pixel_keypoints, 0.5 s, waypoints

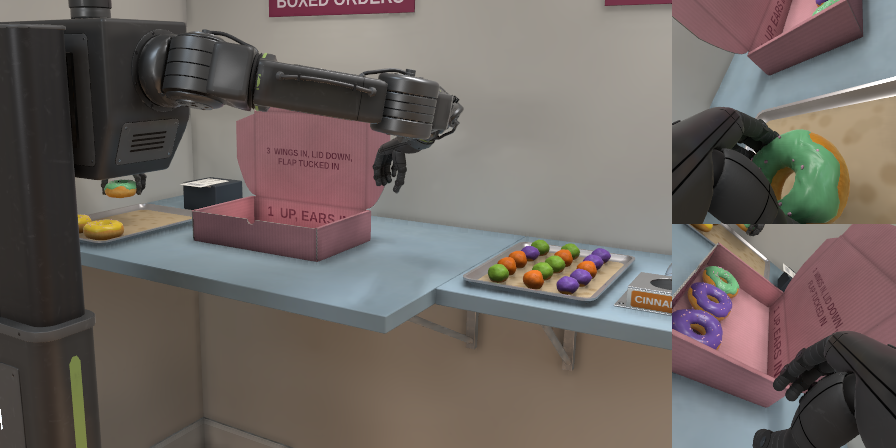R 107 -82 1540, -10 93 35, -61 -34 72, 34, tips 13 16 104, 18 63 106, 3 63 105, -11 63 102, -23 65 92. L -523 -83 1851, 0 97 22, -99 2 -10, 67, tips 13 2 104, 18 -78 106, 4 -78 105, -10 -74 102, -23 -73 91. Base. Camera 1262, 0 -98 -22

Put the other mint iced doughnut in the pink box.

R559353500561446499542432502t500499500i499501500m500500500r500499500l500500500 L333366476320442476350441476t500494501i500503500m500501500r500502500l500500500 B500500500
